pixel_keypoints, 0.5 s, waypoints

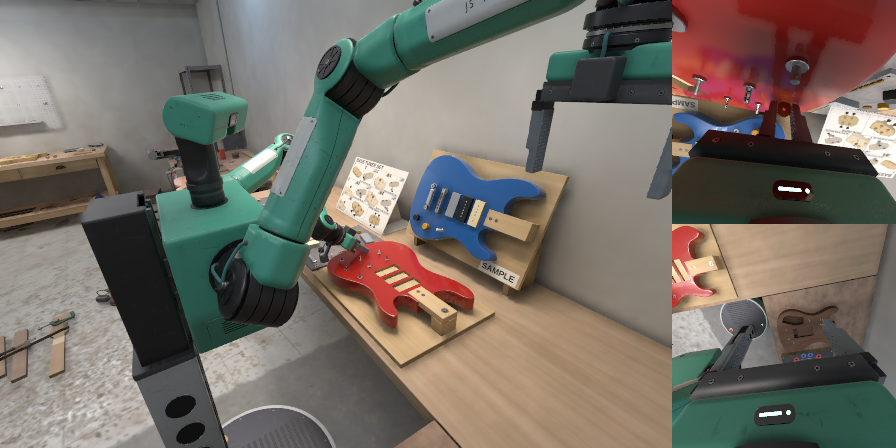R 278 -57 354, 6 91 41, 49 33 -81, 110. L 98 90 1173, 71 39 59, -49 -32 81, 19. Base. Camera 655, -6 -91 -41

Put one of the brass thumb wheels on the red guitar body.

R784236500693405500828442500 L508504498525530491528533505 B500500500
